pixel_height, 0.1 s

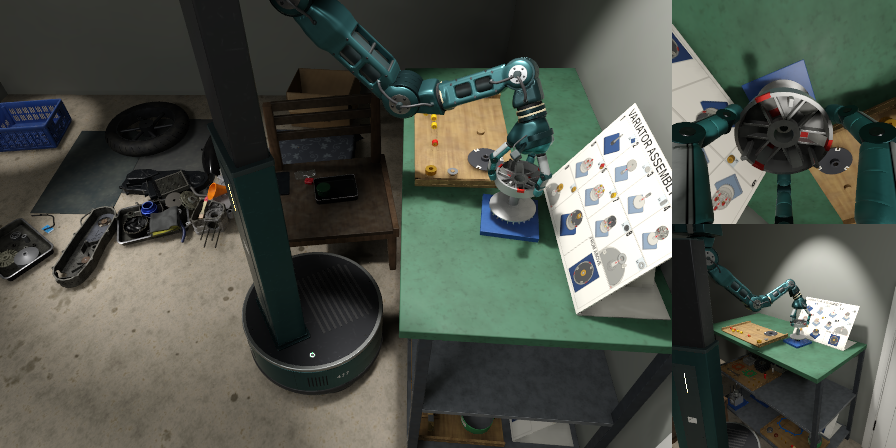R 389 812 915, -1 100 0, -42 0 91, 106, tips 0 -61 153, 53 30 153, -53 31 153. Base. Camera 964, -4 72 69, 100 6 0

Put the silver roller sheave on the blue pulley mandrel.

R519178142500500500485t500519499i476481497m524482497 B500500500
